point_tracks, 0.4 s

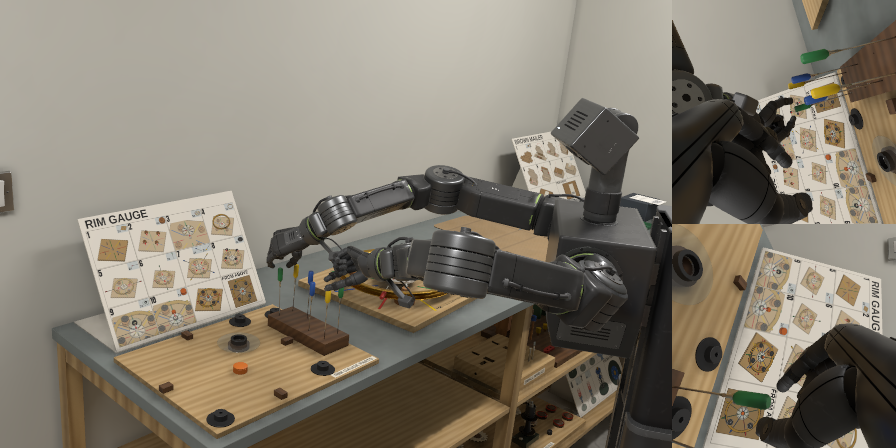R -126 93 1682, -22 56 80, -96 3 -28, 15, tips 12 20 104, 12 58 105, 6 37 62, -8 34 56, -18 33 50. L -13 118 1490, -89 43 15, 3 39 -92, 15, tips 13 -20 104, 13 -58 106, 5 -37 62, -8 -34 55, -18 -33 50. Base. Camera 787, 7 -95 -31
0: (288.6, 234.8, 1.586)
1: (287.3, 263.4, 1.686)
2: (272.5, 264.0, 1.677)
3: (0.012, 0.020, 0.104)
4: (0.012, 0.058, 0.105)
5: (0.006, 0.037, 0.062)
6: (-0.008, 0.034, 0.056)
7: (-0.018, 0.033, 0.050)
10: (381.9, 256.3, 1.472)
11: (328.8, 285.4, 1.474)
12: (328.4, 277.5, 1.506)
13: (0.013, -0.020, 0.104)
14: (0.013, -0.058, 0.106)
15: (0.005, -0.037, 0.062)
16: (-0.008, -0.034, 0.055)
17: (-0.018, -0.033, 0.050)
base: (0.000, 0.000, 0.000)

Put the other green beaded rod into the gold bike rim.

0: (288.8, 241.7, 1.590)
1: (287.4, 269.6, 1.691)
2: (272.6, 270.2, 1.681)
3: (0.012, 0.020, 0.105)
4: (0.012, 0.059, 0.105)
5: (0.006, 0.037, 0.061)
10: (382.1, 256.3, 1.472)
11: (329.0, 285.4, 1.474)
12: (328.6, 277.5, 1.506)
14: (0.012, -0.058, 0.106)
15: (0.005, -0.037, 0.063)
17: (-0.018, -0.033, 0.051)
